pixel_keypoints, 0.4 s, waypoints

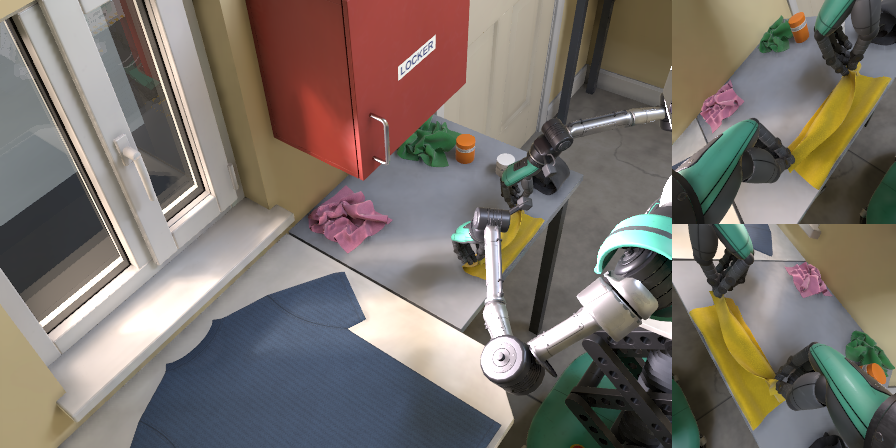R 470 -50 1815, 26 74 62, -94 5 33, 0, tips 17 47 121, 22 58 126, 2 51 123, -12 49 122, -27 51 109. L 348 77 1712, 25 74 62, 44 49 -75, 0, tips 13 -48 122, 22 -48 125, 3 -52 127, -13 -47 122, -27 -49 110. Base. Camera 2169, -9 -67 -73

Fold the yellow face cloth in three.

R683428503691482503683483503t504533478i497474488m502491496r500501500l500500500 L643506503652564502645556505t508464476i496524487m502515492r500499500l500499500 B500500500
